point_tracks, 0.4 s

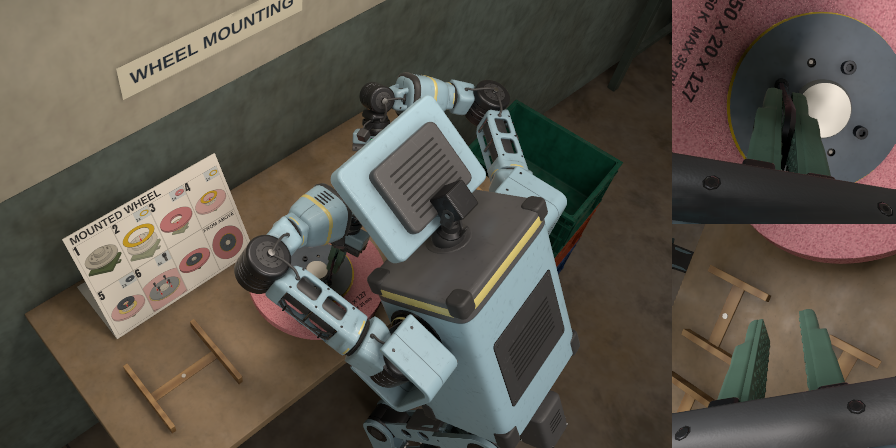R 99 -120 1981, -1 93 37, -98 -8 18, 24. L -6 102 1867, -25 79 56, -86 -45 24, 6. Base. Camera 1733, 6 -58 -81
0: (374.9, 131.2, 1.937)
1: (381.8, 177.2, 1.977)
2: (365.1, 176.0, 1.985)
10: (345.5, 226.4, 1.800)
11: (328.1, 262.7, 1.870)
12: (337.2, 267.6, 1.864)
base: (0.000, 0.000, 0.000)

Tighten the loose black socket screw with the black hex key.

0: (374.9, 131.2, 1.937)
1: (381.8, 177.1, 1.977)
2: (365.0, 175.9, 1.985)
10: (341.8, 230.7, 1.788)
11: (327.9, 265.1, 1.868)
12: (335.0, 268.9, 1.863)
